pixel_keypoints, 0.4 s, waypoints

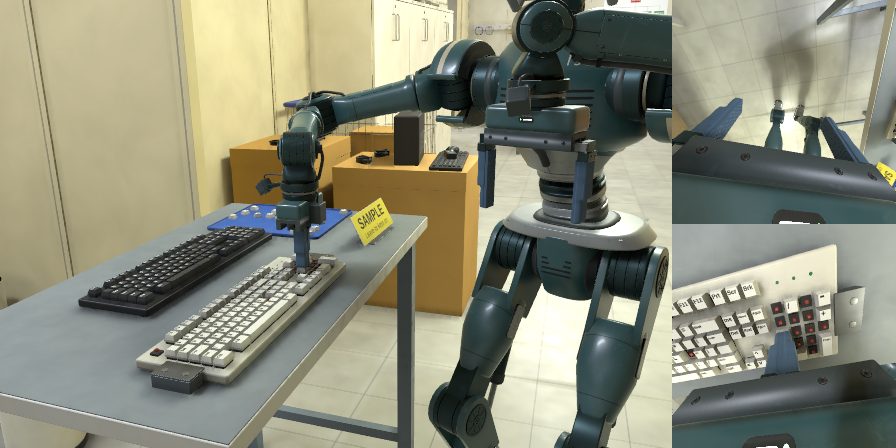R -62 68 1131, 3 96 27, 36 -26 90, 0. L 240 -24 748, 3 96 27, -72 -17 67, 110. Base. Camera 419, -3 -96 -28

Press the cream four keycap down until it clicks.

R463462500463557498469551503 L697325499645461500743484499 B500500500
